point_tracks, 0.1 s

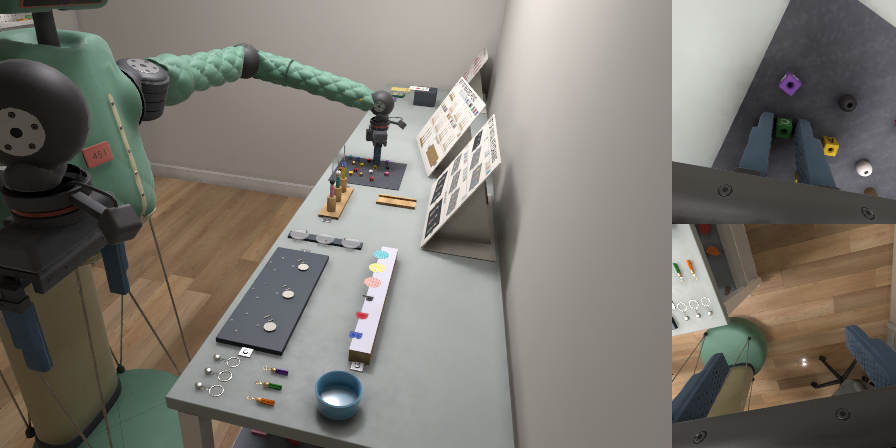R -258 94 496, -5 87 48, -23 46 -86, 110. L 148 -231 1771, -4 88 48, 2 48 -88, 21. Base. Camera 1526, 4 -87 -48
0: (53.9, 211.5, 0.438)
1: (120.1, 279.8, 0.552)
2: (32.9, 360.7, 0.440)
10: (378.4, 127.6, 1.714)
11: (376.1, 161.7, 1.753)
12: (375.0, 157.5, 1.789)
base: (0.000, 0.000, 0.000)

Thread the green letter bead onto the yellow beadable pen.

0: (53.7, 211.6, 0.438)
1: (120.0, 279.8, 0.552)
2: (32.8, 360.8, 0.440)
10: (378.3, 127.6, 1.714)
11: (375.9, 161.0, 1.759)
12: (375.1, 158.1, 1.784)
